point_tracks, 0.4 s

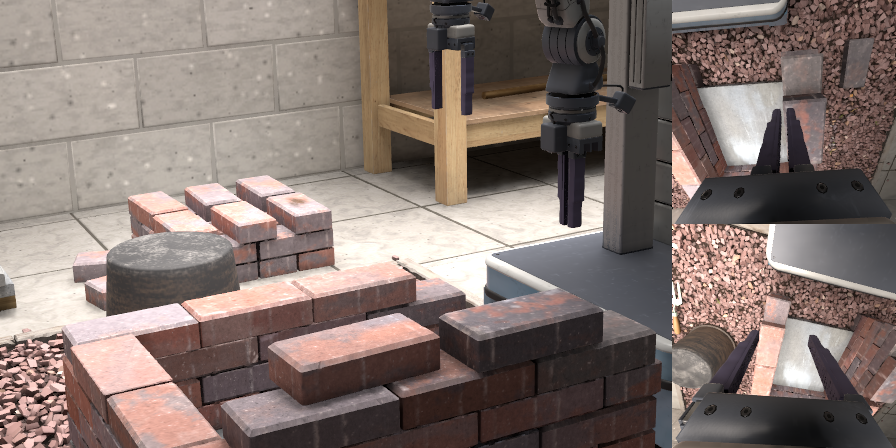R 199 -205 1926, 4 96 28, 54 22 -81, 70. L 323 -10 1542, 4 96 28, 45 23 -86, 7. Camera 891, -4 -96 -28
0: (450.0, 33.6, 1.892)
1: (434.6, 100.5, 1.962)
2: (467.4, 107.3, 1.889)
10: (570.9, 130.4, 1.508)
11: (575.7, 218.3, 1.530)
12: (563.4, 213.8, 1.553)

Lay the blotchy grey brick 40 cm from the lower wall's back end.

0: (454.4, 45.6, 1.837)
1: (432.2, 115.3, 1.898)
2: (478.3, 120.0, 1.844)
10: (568.5, 137.0, 1.485)
11: (573.3, 225.1, 1.512)
12: (563.2, 221.3, 1.530)
